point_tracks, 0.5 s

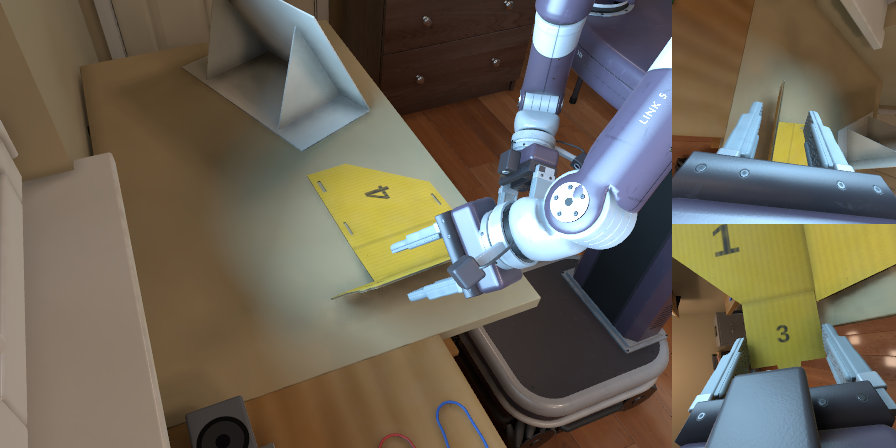R 293 1 929, -24 94 -23, -23 17 96, 86. L 93 54 694, -63 30 72, -34 -94 9, 50. Base. Camera 729, 0 -68 -73
0: (529.6, 155.0, 0.957)
1: (535.8, 217.5, 0.879)
2: (500.3, 228.6, 0.980)
10: (495.6, 240.1, 0.608)
11: (402.7, 240.5, 0.697)
12: (423.0, 295.4, 0.691)
base: (0.000, 0.000, 0.000)

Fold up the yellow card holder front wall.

0: (529.5, 155.5, 0.957)
1: (534.4, 218.0, 0.881)
2: (501.2, 228.9, 0.977)
10: (460.7, 253.1, 0.635)
11: (375.5, 251.8, 0.725)
12: (394.8, 304.7, 0.718)
